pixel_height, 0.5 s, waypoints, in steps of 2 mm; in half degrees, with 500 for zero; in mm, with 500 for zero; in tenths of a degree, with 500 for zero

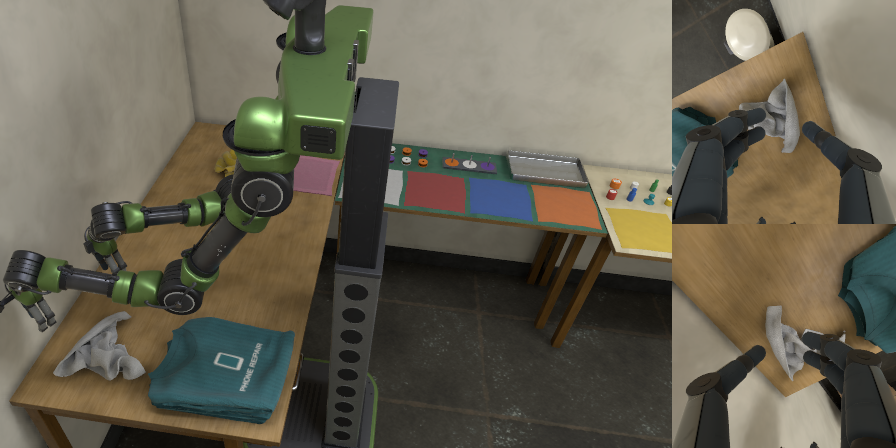R -586 1115 1062, 0 100 0, 80 0 -60, 41, tips 0 -29 146, 12 28 147, -12 29 147. L -712 1114 882, 0 100 0, -80 0 60, 40, tips 0 29 146, 12 -28 147, -12 -28 147. Base. Camera 2113, 3 65 76, 100 -5 0

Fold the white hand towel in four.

R119298438503500504500t500501500i500500500m500499500 L051346439500498500501t500499500i500501500m500499500 B500500500
